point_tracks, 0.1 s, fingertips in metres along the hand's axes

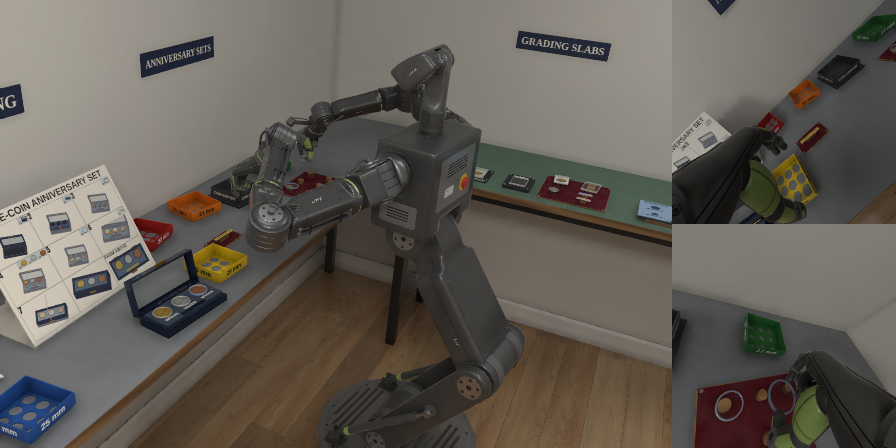R -111 -228 2306, -7 89 46, -38 -45 81, 26, tips 16 18 107, 17 74 108, 7 44 67, -10 42 59, -21 40 54. L -222 -71 1770, -6 89 44, 82 30 -49, 77, tips 15 -1 125, 24 -93 125, 6 -93 125, -10 -40 66, -22 -39 60. Base. Camera 944, 6 -89 -45
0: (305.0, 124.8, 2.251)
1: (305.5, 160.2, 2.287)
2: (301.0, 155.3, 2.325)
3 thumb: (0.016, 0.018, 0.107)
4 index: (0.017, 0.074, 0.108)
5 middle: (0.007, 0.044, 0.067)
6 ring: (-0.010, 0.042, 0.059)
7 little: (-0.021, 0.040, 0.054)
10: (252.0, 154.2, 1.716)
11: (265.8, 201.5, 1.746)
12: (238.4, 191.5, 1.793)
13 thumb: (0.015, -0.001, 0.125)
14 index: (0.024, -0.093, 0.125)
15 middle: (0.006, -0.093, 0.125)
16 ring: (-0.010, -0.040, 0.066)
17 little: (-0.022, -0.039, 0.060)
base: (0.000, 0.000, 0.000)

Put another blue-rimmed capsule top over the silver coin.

0: (306.1, 120.2, 2.234)
1: (305.6, 155.1, 2.275)
2: (303.4, 151.8, 2.302)
3 thumb: (0.016, 0.020, 0.106)
4 index: (0.017, 0.068, 0.107)
5 middle: (0.007, 0.044, 0.066)
7 little: (-0.021, 0.041, 0.053)
10: (252.2, 154.1, 1.716)
11: (265.8, 201.4, 1.746)
12: (238.6, 191.4, 1.793)
14 index: (0.024, -0.092, 0.125)
15 middle: (0.006, -0.093, 0.126)
17 little: (-0.022, -0.039, 0.059)
